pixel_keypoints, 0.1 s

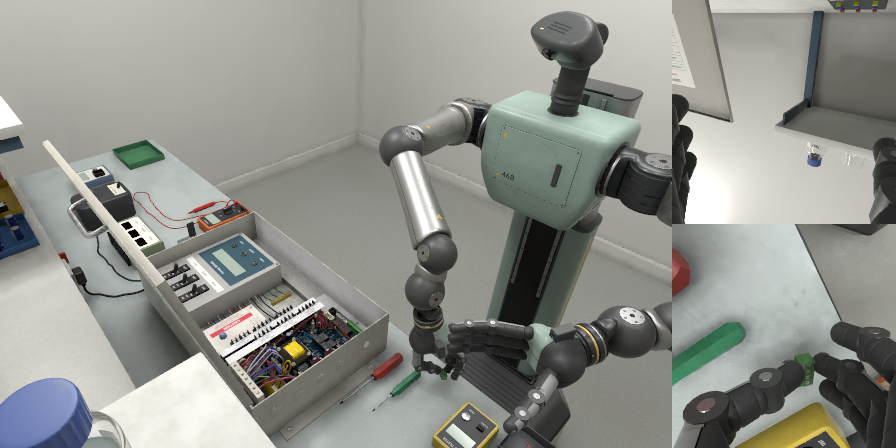R 219 323 999, 20 84 51, 95 -29 10, 6, tips 0 5 137, 23 41 147, 0 28 148, -23 33 147. L 208 214 637, -96 23 -18, 28 55 -79, 126, tips 0 76 145, 23 -74 147, 0 -74 147, -23 -74 147. Camera 874, -1 -82 -57

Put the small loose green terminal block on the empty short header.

R593642481594704483602700482t500501500i500500500m500495499r500499500 L720690500t500499500i500500500m500500500r500500500
